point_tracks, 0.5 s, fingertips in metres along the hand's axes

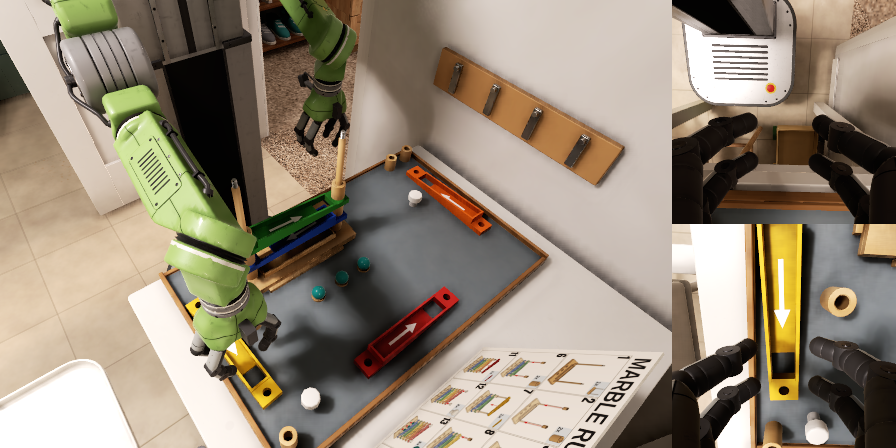R -145 188 633, -5 64 76, 73 -49 47, 41, tips 18 -29 147, 18 29 147, -18 29 147, -18 -29 147. L -36 -195 989, -12 59 80, 78 -44 44, 44, tips 18 30 147, 18 -30 147, -18 -30 147, -18 30 146. Base. Camera 1446, 6 -65 -76
0: (228.3, 308.2, 0.541)
1: (222.1, 359.7, 0.619)
2: (255.9, 334.2, 0.647)
3 thumb: (0.018, -0.029, 0.147)
4 index: (0.018, 0.029, 0.147)
5 middle: (-0.018, 0.029, 0.147)
6 ring: (-0.018, -0.029, 0.147)
10: (324.5, 99.0, 0.893)
11: (330.2, 136.1, 1.003)
12: (308.8, 145.7, 0.975)
13 thumb: (0.018, 0.030, 0.147)
14 index: (0.018, -0.030, 0.147)
15 middle: (-0.018, -0.030, 0.147)
16 ring: (-0.018, 0.030, 0.146)
base: (0.000, 0.000, 0.000)

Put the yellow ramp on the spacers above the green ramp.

0: (229.1, 314.6, 0.554)
1: (223.0, 364.2, 0.632)
2: (256.1, 339.1, 0.660)
10: (324.4, 98.9, 0.893)
11: (330.0, 136.1, 1.002)
12: (308.8, 145.6, 0.974)
13 thumb: (0.018, 0.030, 0.146)
